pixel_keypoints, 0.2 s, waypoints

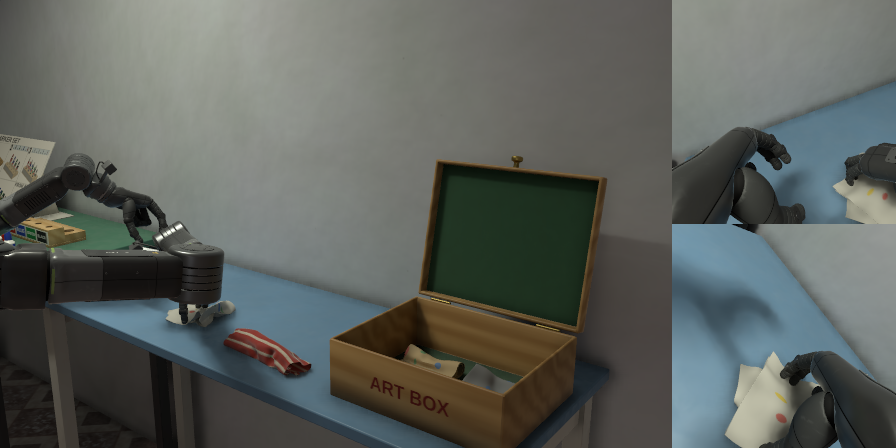R -333 202 1649, 1 97 24, 23 -23 94, 80, tips 15 -1 124, 24 94 125, 6 93 125, -10 40 66, -22 39 60. L -450 26 1713, 37 93 3, -63 28 -72, 49, tips 15 -15 125, 24 -79 126, 6 -79 126, -10 -40 66, -21 -39 59. Base. Camera 615, -1 -97 -25

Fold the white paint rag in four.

R345557497343642498351620496t500500500i499500500m501500501r500500500l500500500 L296446500304520502325510499t500500500i500502500m500500500r500499500l500500500 B500501500
